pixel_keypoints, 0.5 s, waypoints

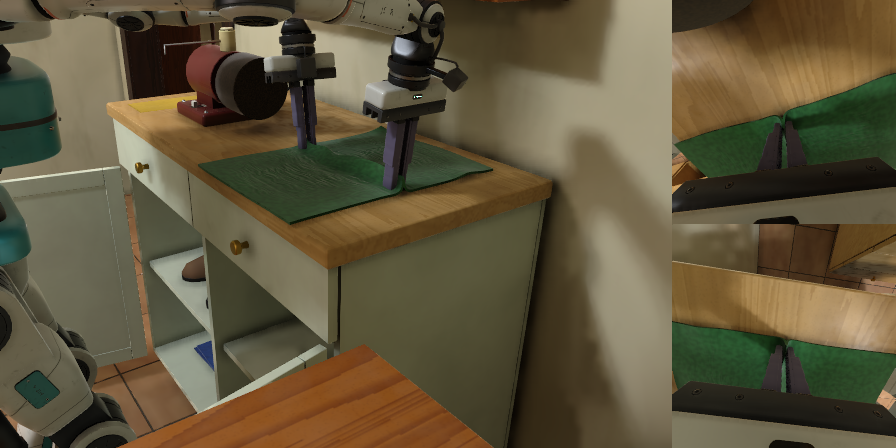R 96 -72 1007, -8 86 51, -82 23 -52, 7. L -57 -160 1198, 8 97 23, 92 -16 37, 8. Camera 1226, 1 -91 -41

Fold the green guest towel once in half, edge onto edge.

R547271434547376448532384446 L440232456458328460448331461
